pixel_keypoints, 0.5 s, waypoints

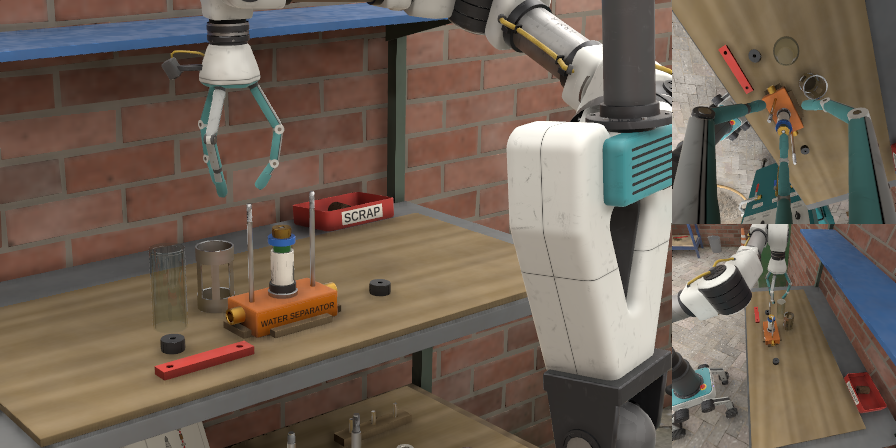R -149 -60 1630, 1 96 28, 33 -27 91, 62, tips 0 -38 199, 32 19 199, -32 19 199. Base. Camera 637, -1 -96 -29

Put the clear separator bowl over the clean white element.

R325377500326509498334484503t500500500i501500500m500500500 B500500500
